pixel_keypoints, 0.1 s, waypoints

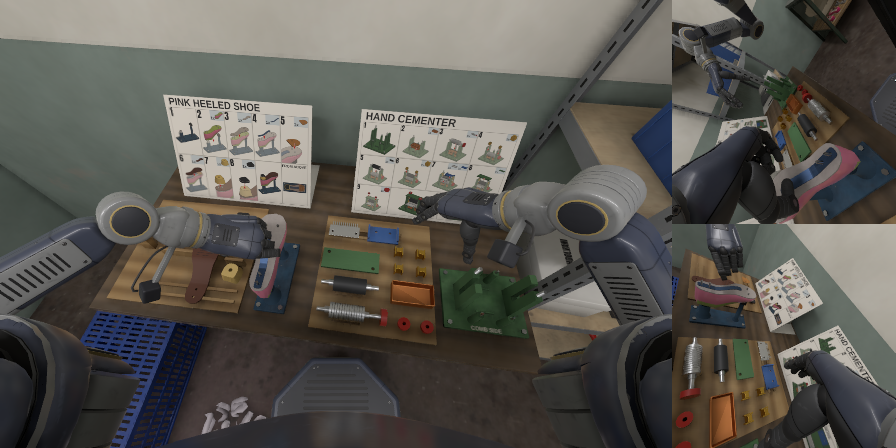R 204 25 515, 0 55 84, -64 -64 42, 96, tips 15 -12 123, 21 106 124, 4 106 125, -13 107 122, -28 104 102. L -160 56 561, 10 19 98, -99 -9 12, 14, tips 17 -26 107, 17 -68 108, 6 -43 74, -10 -40 66, -21 -39 59. Base. Head 0 57. Camera 697, 0 -54 -84

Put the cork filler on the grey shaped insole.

R630460499630549500581490500 L396528500414537501432540500t500507508i499491510m500498512r500500500l500500500 B500500500 E500496
